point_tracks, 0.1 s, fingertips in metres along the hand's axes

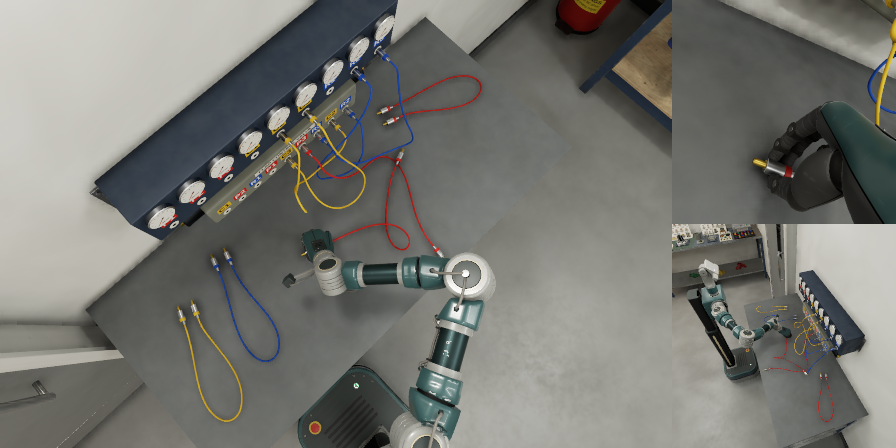R -72 72 1321, -10 22 97, -27 -95 18, 10, tips 14 31 124, 24 54 125, 6 57 125, -10 40 62, -21 40 56. Base. Camera 1322, 0 -22 -97
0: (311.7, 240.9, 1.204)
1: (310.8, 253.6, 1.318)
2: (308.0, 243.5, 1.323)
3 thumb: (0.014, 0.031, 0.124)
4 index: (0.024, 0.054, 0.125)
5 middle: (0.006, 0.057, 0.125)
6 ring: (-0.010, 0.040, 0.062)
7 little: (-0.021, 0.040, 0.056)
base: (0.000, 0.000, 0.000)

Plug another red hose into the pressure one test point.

0: (308.7, 242.3, 1.177)
1: (307.0, 251.3, 1.293)
2: (305.7, 244.3, 1.296)
3 thumb: (0.018, 0.060, 0.112)
4 index: (0.021, 0.040, 0.119)
5 middle: (0.005, 0.045, 0.119)
6 ring: (-0.010, 0.040, 0.059)
7 little: (-0.021, 0.040, 0.054)
